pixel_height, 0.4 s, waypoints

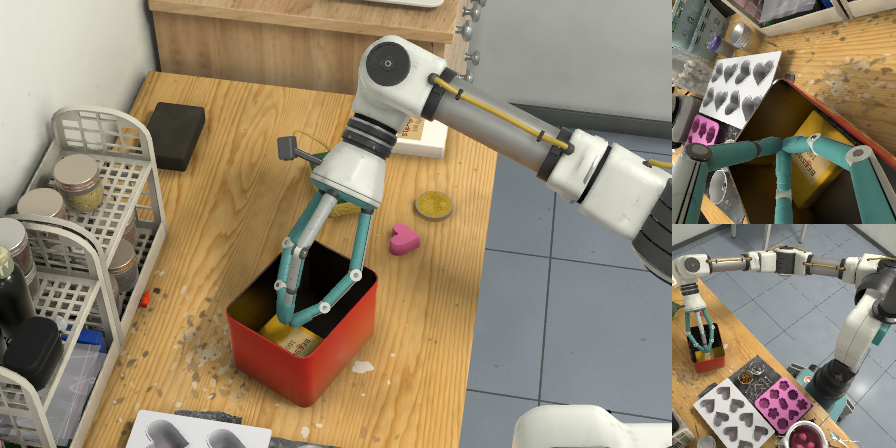R -57 998 791, -41 63 -65, 30 77 56, 0, tips 0 -8 200, 5 2 200, -5 3 201. Camera 1081, 0 73 68, 100 0 0

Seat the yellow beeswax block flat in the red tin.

R289313081t500506498i492496497m509495496
